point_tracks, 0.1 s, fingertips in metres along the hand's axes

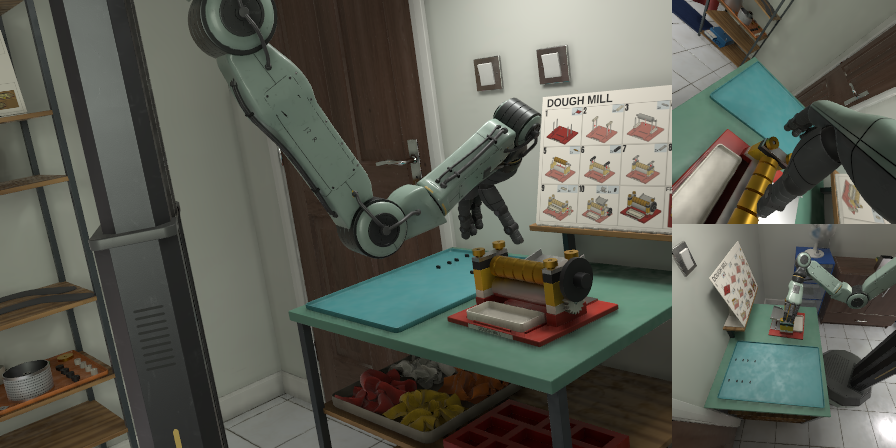R 318 20 1491, 30 91 29, -55 -8 83, 115, tips 19 -13 147, 28 125 149, 5 125 150, -16 126 146. Base. Camera 1300, -16 -97 -20
0: (475.6, 178.4, 1.457)
1: (514.9, 235.7, 1.435)
2: (467.0, 229.8, 1.547)
3 thumb: (0.019, -0.013, 0.147)
4 index: (0.028, 0.125, 0.149)
5 middle: (0.005, 0.125, 0.150)
6 ring: (-0.016, 0.126, 0.146)
base: (0.000, 0.000, 0.000)

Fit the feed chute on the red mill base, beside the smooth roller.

0: (453.5, 185.8, 1.458)
1: (491.9, 243.4, 1.437)
2: (445.7, 236.7, 1.549)
3 thumb: (0.020, -0.013, 0.148)
4 index: (0.027, 0.124, 0.149)
5 middle: (0.005, 0.126, 0.150)
6 ring: (-0.016, 0.125, 0.146)
